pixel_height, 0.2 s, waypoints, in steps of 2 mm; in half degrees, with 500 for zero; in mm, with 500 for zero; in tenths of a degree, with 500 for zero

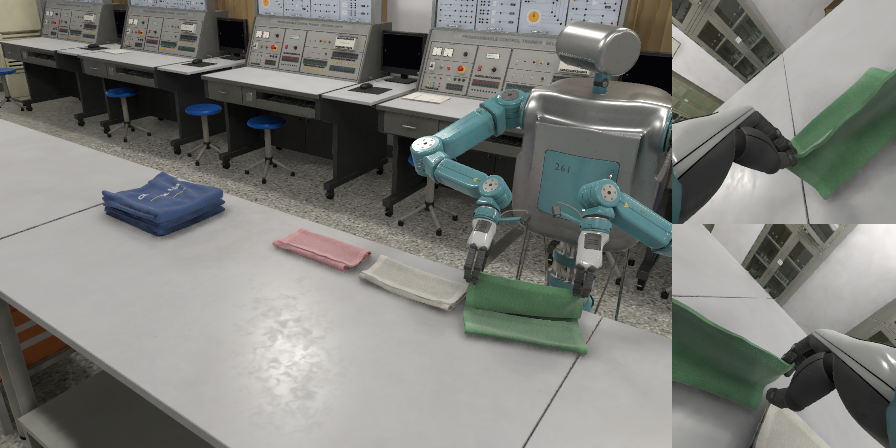R 337 703 1204, -12 97 -21, -49 -24 -84, 31, tips 15 24 124, 21 70 126, 4 70 126. L 550 689 1112, 0 100 1, 31 -1 95, 0, tips 15 -40 125, 22 -48 125, 5 -49 126. Base. Camera 1598, 0 42 91, 100 0 0

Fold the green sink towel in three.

R476271450500500500499t500500500i500499499m500500500 L580285457499500500500t505464480i496522488m500514491 B500500500
